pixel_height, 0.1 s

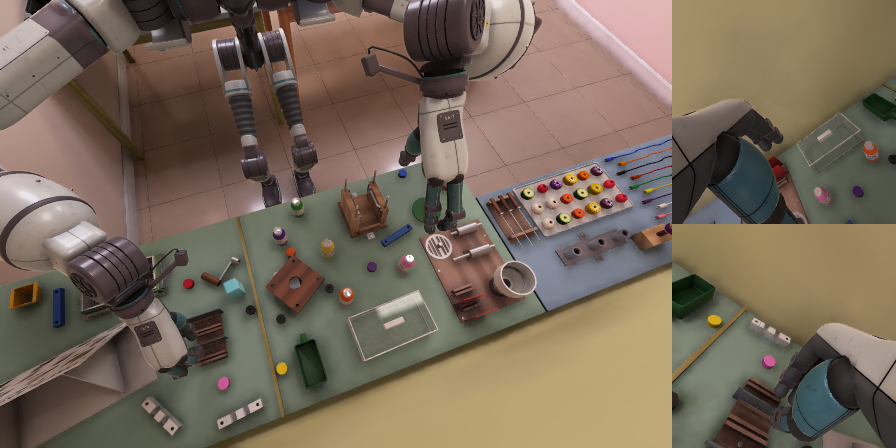R -309 697 40, 0 100 1, 33 1 -94, 13, tips 22 41 154, 29 75 155, 6 75 154. L 153 466 286, 0 100 0, -27 0 96, 119, tips 22 14 152, 30 -130 154, 6 -130 154. Base. Camera 767, 0 91 42, 100 0 0

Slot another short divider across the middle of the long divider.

R193344060500500500499t500500500i500500500m500500500 L419190300
